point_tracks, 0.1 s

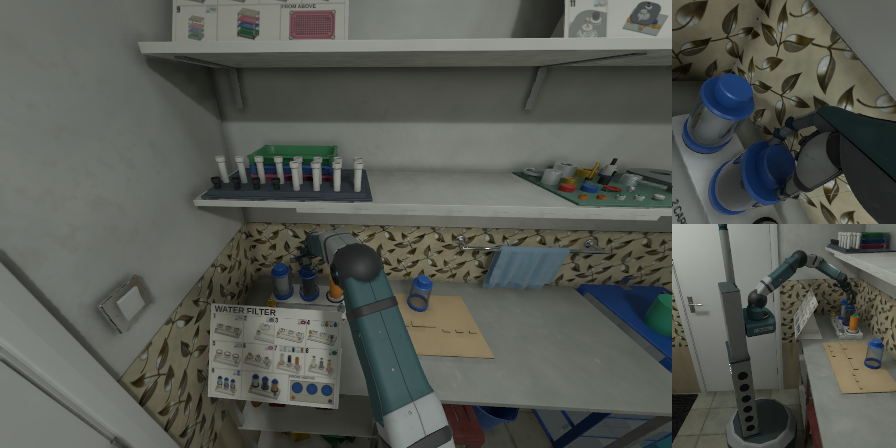R -123 190 963, 0 86 50, -34 -47 81, 18, tips -6 24 124, 35 68 125, 7 45 70. Base. Camera 847, 0 -86 -50
0: (304.4, 244.4, 0.902)
1: (307.4, 270.0, 0.948)
2: (305.3, 264.4, 0.978)
3: (-0.006, 0.024, 0.124)
4: (0.035, 0.068, 0.125)
5: (0.007, 0.045, 0.070)
base: (0.000, 0.000, 0.000)

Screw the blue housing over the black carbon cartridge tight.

0: (304.4, 244.4, 0.903)
1: (307.1, 269.1, 0.953)
2: (305.7, 265.2, 0.974)
3: (0.006, 0.029, 0.124)
4: (0.026, 0.063, 0.123)
